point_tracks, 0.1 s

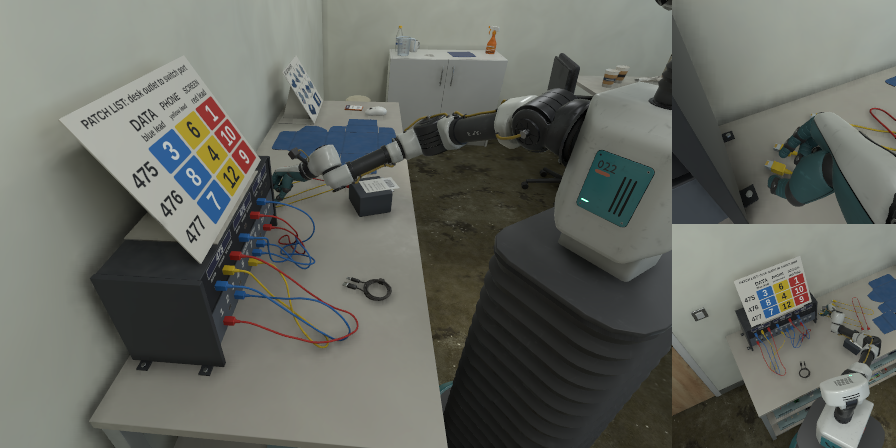R -200 -84 1190, -51 84 21, -61 -52 60, 14, tips 15 27 125, 15 67 126, 6 44 75, -10 40 66, -21 39 59. Base. Camera 683, 0 -81 -58
0: (290.2, 163.7, 1.165)
1: (274.8, 199.1, 1.180)
2: (269.4, 194.0, 1.200)
3: (0.015, 0.027, 0.125)
4: (0.015, 0.067, 0.126)
5: (0.006, 0.044, 0.075)
6: (-0.010, 0.040, 0.066)
7: (-0.021, 0.039, 0.059)
base: (0.000, 0.000, 0.000)

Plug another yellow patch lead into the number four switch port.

0: (294.1, 163.6, 1.183)
1: (277.2, 197.9, 1.193)
2: (272.6, 193.3, 1.215)
3: (0.015, 0.026, 0.125)
